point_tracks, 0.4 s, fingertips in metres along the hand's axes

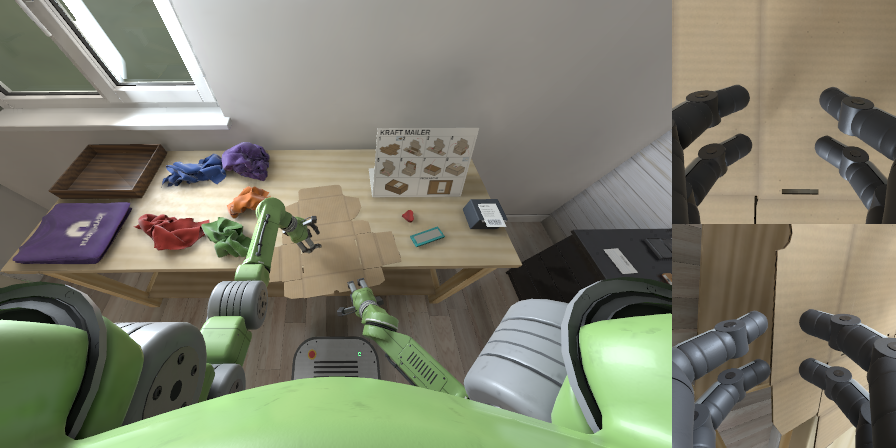R 73 239 806, -15 -8 98, -22 -97 -11, 20, tips 18 -18 147, 18 18 147, -18 18 146, -18 -18 147. L -87 65 892, 46 41 79, 15 84 -53, 44, tips 19 30 146, 18 -30 146, -18 -30 147, -18 30 146. Base. Head 0 58. Camera 1638, 0 -53 -85
0: (364.7, 304.0, 0.688)
1: (356.4, 294.6, 0.808)
2: (354.1, 284.3, 0.804)
3 thumb: (0.018, -0.018, 0.147)
4 index: (0.018, 0.018, 0.147)
5 middle: (-0.018, 0.018, 0.146)
6 ring: (-0.018, -0.018, 0.147)
10: (295.0, 227.4, 0.798)
11: (313.9, 246.4, 0.876)
12: (312.3, 232.5, 0.909)
13 thumb: (0.019, 0.030, 0.146)
14 index: (0.018, -0.030, 0.146)
15 middle: (-0.018, -0.030, 0.147)
16 ring: (-0.018, 0.030, 0.146)
base: (0.000, 0.000, 0.000)
head: (-0.008, 1.012)

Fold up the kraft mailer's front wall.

0: (363.0, 308.4, 0.720)
1: (354.4, 292.9, 0.840)
2: (353.0, 283.8, 0.828)
3 thumb: (0.018, -0.018, 0.146)
10: (295.9, 231.8, 0.822)
11: (314.3, 249.7, 0.900)
12: (312.6, 236.0, 0.933)
14 index: (0.018, -0.030, 0.147)
15 middle: (-0.018, -0.030, 0.146)
